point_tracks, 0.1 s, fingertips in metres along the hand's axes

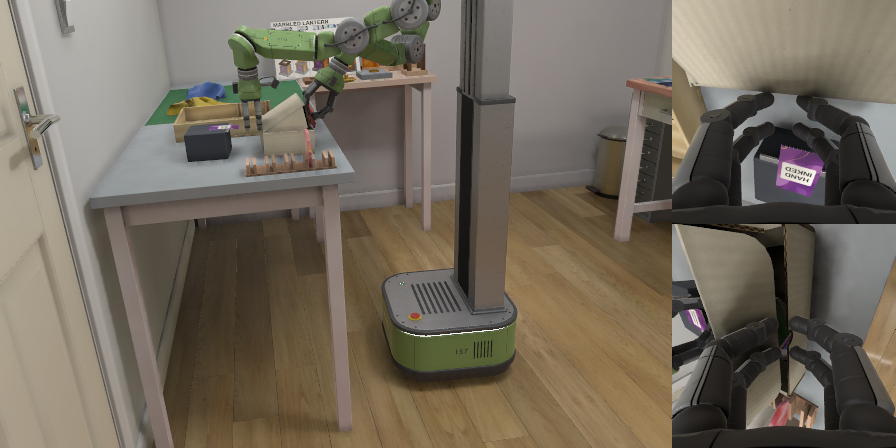R -78 -351 1848, -52 82 24, 84 44 32, 10, tips 18 -13 146, 18 13 147, -18 14 146, -18 -11 146. L -258 -314 1822, 1 82 58, 17 57 -81, 22, tips 18 20 148, 18 -18 147, -18 -18 147, -18 18 146. Base. Camera 1357, -6 -92 -38
0: (330.0, 78.1, 1.820)
1: (306.3, 109.3, 1.844)
2: (314.5, 114.0, 1.853)
3 thumb: (0.018, -0.013, 0.146)
4 index: (0.018, 0.013, 0.147)
5 middle: (-0.018, 0.014, 0.146)
6 ring: (-0.018, -0.011, 0.146)
10: (248.2, 85.4, 1.753)
11: (252.4, 125.1, 1.805)
12: (251.7, 119.3, 1.839)
13 thumb: (0.018, 0.020, 0.148)
14 index: (0.018, -0.018, 0.147)
15 middle: (-0.018, -0.018, 0.147)
16 ring: (-0.018, 0.018, 0.146)
base: (0.000, 0.000, 0.000)

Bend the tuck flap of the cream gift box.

0: (331.4, 82.9, 1.827)
1: (304.1, 110.8, 1.845)
2: (313.3, 117.5, 1.857)
3 thumb: (0.018, -0.017, 0.147)
4 index: (0.018, 0.015, 0.147)
5 middle: (-0.018, 0.015, 0.147)
6 ring: (-0.018, -0.016, 0.147)
10: (252.4, 81.3, 1.752)
11: (256.7, 121.0, 1.805)
12: (255.9, 115.6, 1.838)
13 thumb: (0.019, 0.019, 0.147)
14 index: (0.018, -0.017, 0.146)
